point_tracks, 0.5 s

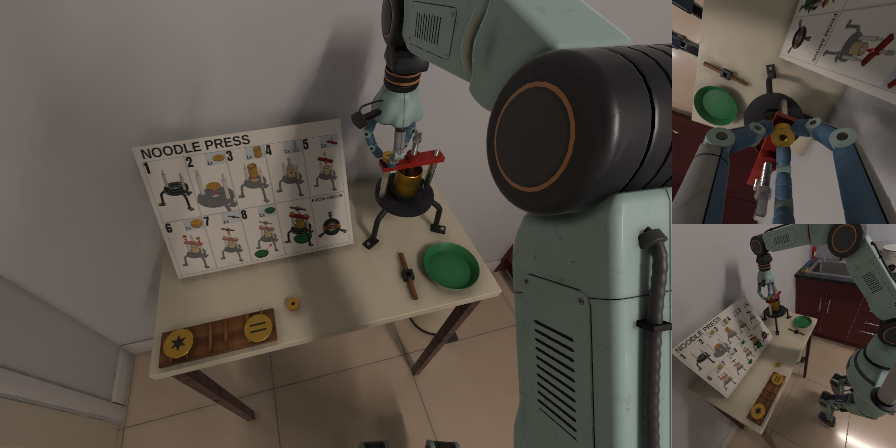R 111 -145 650, 0 62 78, -12 -78 62, 26, tips 0 -22 147, 18 9 146, -18 10 147. Base. Camera 653, 0 -62 -78
0: (397.2, 99.2, 0.556)
1: (390.9, 160.4, 0.636)
2: (386.0, 146.2, 0.664)
3: (0.000, -0.022, 0.147)
4: (0.018, 0.009, 0.146)
5: (-0.018, 0.010, 0.147)
base: (0.000, 0.000, 0.000)

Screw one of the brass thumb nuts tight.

0: (397.1, 99.8, 0.557)
1: (393.4, 163.6, 0.631)
2: (383.6, 144.0, 0.670)
3: (0.000, -0.032, 0.147)
4: (0.028, 0.016, 0.146)
5: (-0.028, 0.016, 0.147)
